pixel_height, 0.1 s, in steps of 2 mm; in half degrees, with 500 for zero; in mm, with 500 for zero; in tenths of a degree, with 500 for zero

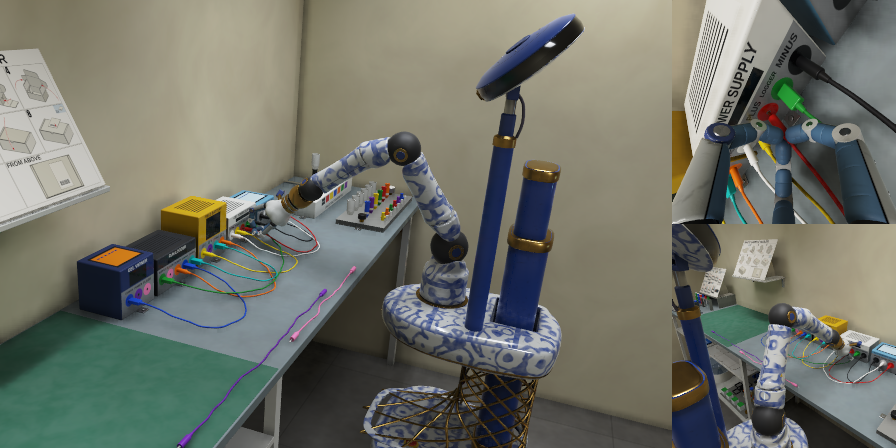R -210 729 1965, -71 67 22, 64 75 -20, 5, tips 0 -10 131, 9 6 133, -10 5 133. Base. Camera 1573, 3 33 94, 100 -8 0

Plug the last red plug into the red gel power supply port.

R250228422500500500495t500500500i496497498m504498498 B500500500
